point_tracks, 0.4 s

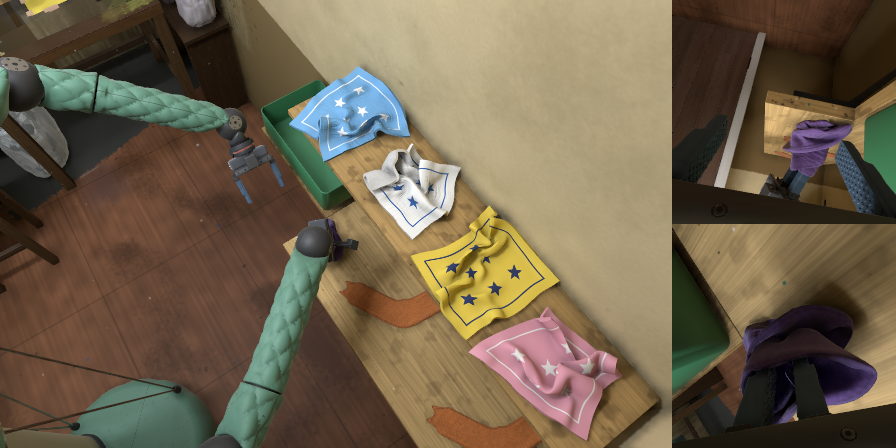R -26 42 1345, 12 -3 99, 16 99 1, 16. L -205 -96 1398, 41 87 29, 85 -47 21, 95. Base. Camera 2079, -2 -43 -90
0: (319.0, 240.8, 1.226)
1: (324.7, 231.7, 1.345)
2: (326.9, 244.6, 1.345)
10: (244.8, 152.2, 1.364)
11: (281.5, 180.8, 1.411)
12: (246.2, 199.1, 1.386)
base: (0.000, 0.000, 0.000)

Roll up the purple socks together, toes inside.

0: (319.8, 241.5, 1.225)
1: (325.4, 232.4, 1.344)
2: (327.5, 245.3, 1.344)
